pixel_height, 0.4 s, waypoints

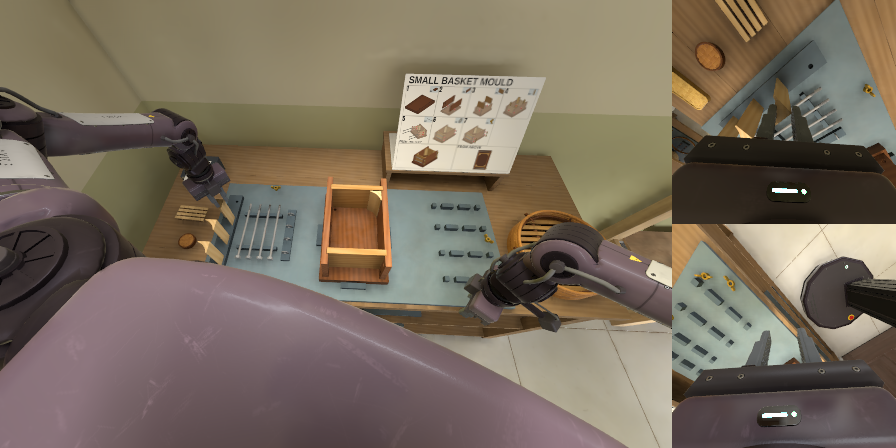R 317 618 127, 1 100 -1, -64 0 -77, 38. L -372 672 464, 0 100 0, 73 0 68, 21. Base. Head 25 60. Camera 822, 0 87 49, 100 0 0

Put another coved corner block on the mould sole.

R469304204 L211183247514473485479 B500500500 E499500
